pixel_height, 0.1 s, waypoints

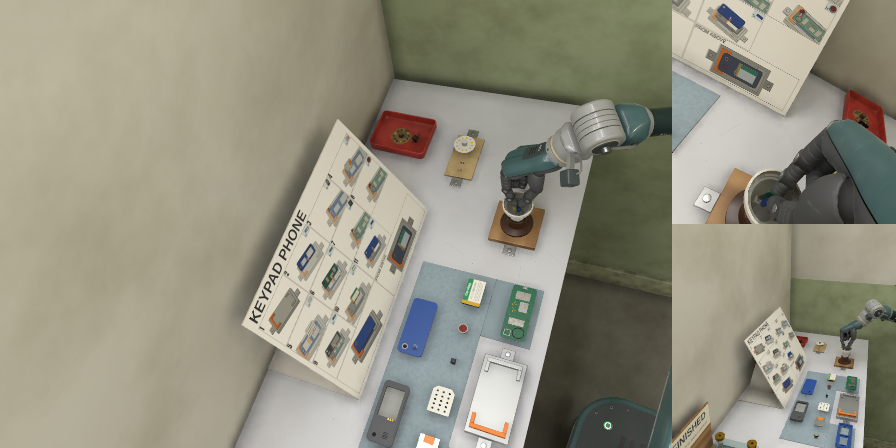R 131 1058 653, -9 98 -18, -92 -1 40, 0, tips 15 40 123, 17 53 125, 7 45 63, -10 43 56, -22 42 50. Base. Camera 1148, -18 84 51, 98 20 0

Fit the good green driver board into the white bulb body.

R517200090500501500500t501506498i501493497m500500500r500500500l500500500 B500500501
